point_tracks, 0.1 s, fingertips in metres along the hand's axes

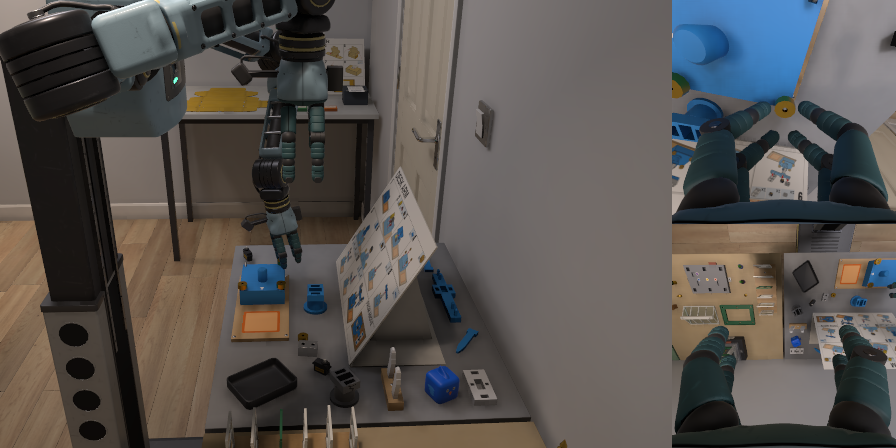R -46 -94 848, -2 90 43, -7 -43 90, 112, tips 19 -66 131, 19 66 131, -19 66 131, -19 -66 131. L -113 79 1468, 15 87 47, -29 -42 86, 27, tips 20 22 130, 19 -21 131, -19 -13 131, -19 12 131. Base. Camera 1572, 2 -90 -43
0: (301.3, 67.1, 0.797)
1: (302.4, 171.8, 0.789)
2: (300.6, 140.0, 0.908)
3 thumb: (0.019, -0.066, 0.131)
4 index: (0.019, 0.066, 0.131)
5 middle: (-0.019, 0.066, 0.131)
6 ring: (-0.019, -0.066, 0.131)
10: (278.5, 212.0, 1.411)
11: (285.8, 251.5, 1.488)
12: (290.2, 260.6, 1.448)
13 thumb: (0.020, 0.022, 0.130)
14 index: (0.019, -0.021, 0.131)
15 middle: (-0.019, -0.013, 0.131)
16 ring: (-0.019, 0.012, 0.131)
base: (0.000, 0.000, 0.000)

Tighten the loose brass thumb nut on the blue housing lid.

0: (301.3, 67.1, 0.797)
1: (302.4, 171.7, 0.789)
2: (300.6, 140.0, 0.908)
10: (278.5, 212.0, 1.412)
11: (285.5, 250.9, 1.491)
12: (290.5, 261.2, 1.446)
13 thumb: (0.019, 0.025, 0.131)
14 index: (0.019, -0.023, 0.131)
15 middle: (-0.019, -0.023, 0.131)
16 ring: (-0.019, 0.022, 0.131)
